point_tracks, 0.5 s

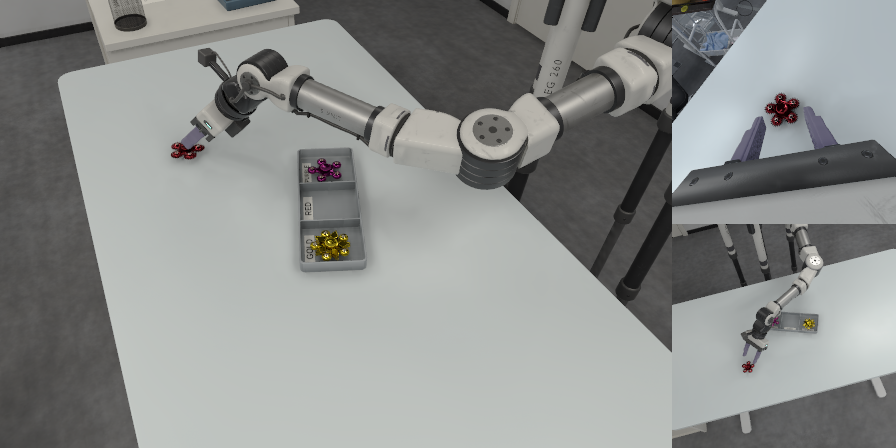R -253 -170 1041, -63 28 73, 44 -64 63, 54. Camera 680, 0 -70 -71
0: (230.0, 102.9, 0.954)
1: (186.0, 142.1, 1.018)
2: (209.7, 120.6, 1.065)

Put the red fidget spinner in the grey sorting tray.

0: (224.9, 121.3, 0.981)
1: (180.0, 160.5, 1.041)
2: (207.6, 134.8, 1.096)
